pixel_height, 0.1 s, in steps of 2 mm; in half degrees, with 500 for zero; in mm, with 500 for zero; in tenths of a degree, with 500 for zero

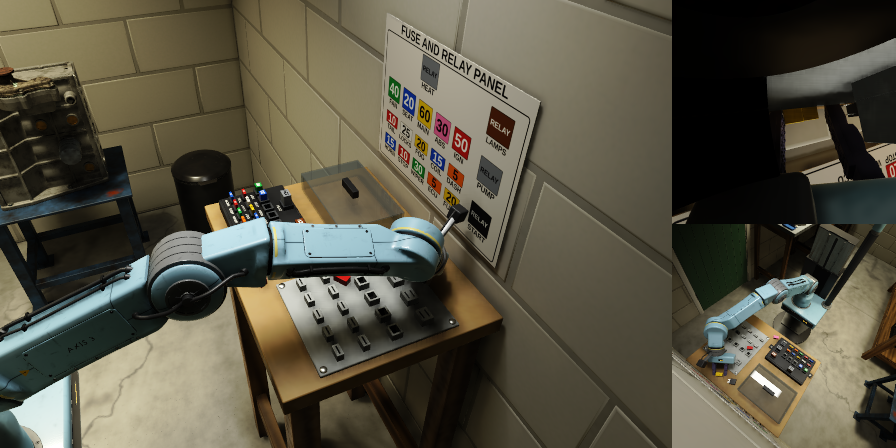R 188 645 684, 38 70 60, -85 0 53, 35. Base. Camera 1509, 0 63 78, 100 0 0

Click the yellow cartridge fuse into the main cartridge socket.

R436262432500500500465 B500500500
